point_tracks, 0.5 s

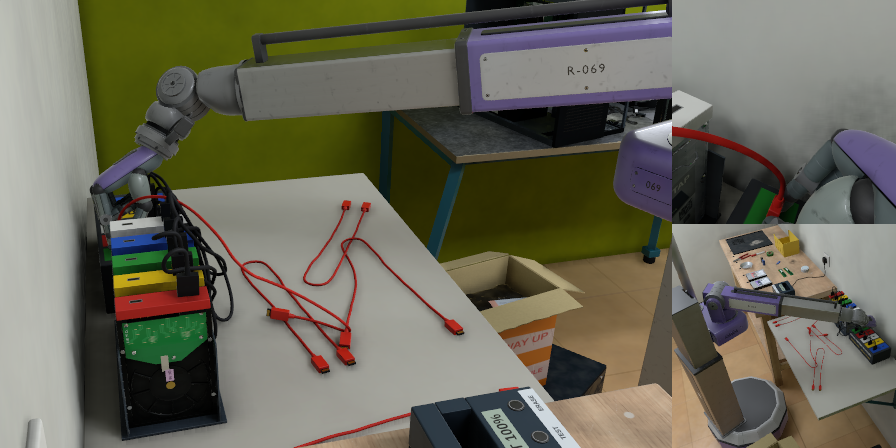R -304 21 1118, 11 99 8, -95 13 -28, 0, tips 18 43 121, 16 66 123, 7 33 70, -8 29 64, -17 31 57. Base. Camera 604, 2 -90 -43
0: (113.5, 154.7, 1.108)
1: (131.5, 236.9, 1.120)
2: (117.2, 238.7, 1.115)
3: (0.018, 0.043, 0.121)
4: (0.016, 0.066, 0.123)
5: (0.007, 0.033, 0.070)
6: (-0.008, 0.029, 0.064)
7: (-0.017, 0.031, 0.057)
base: (0.000, 0.000, 0.000)

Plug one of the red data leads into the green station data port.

0: (112.1, 153.5, 1.106)
1: (131.2, 235.5, 1.119)
2: (117.0, 237.5, 1.113)
3: (0.021, 0.077, 0.099)
4: (0.023, 0.024, 0.104)
6: (-0.008, 0.029, 0.063)
7: (-0.016, 0.031, 0.058)
